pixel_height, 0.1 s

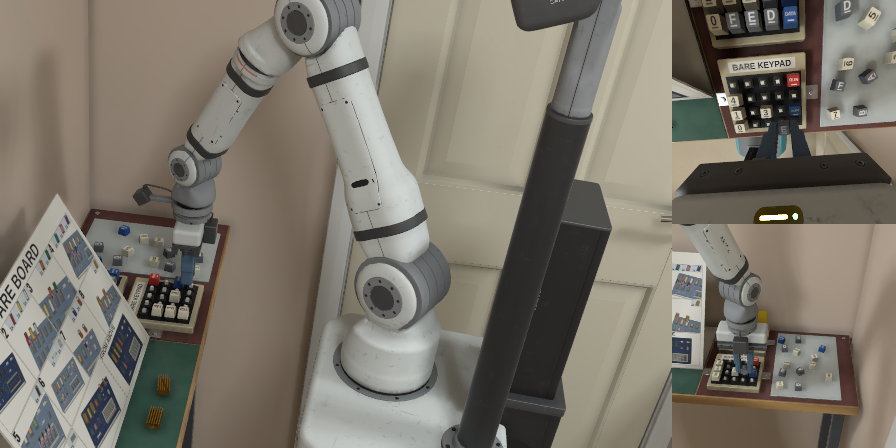R -144 917 1327, 0 100 0, 1 0 100, 17. Base. Camera 977, 7 51 86, 99 -13 0

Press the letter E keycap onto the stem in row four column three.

R187282055499500500483 B500500500
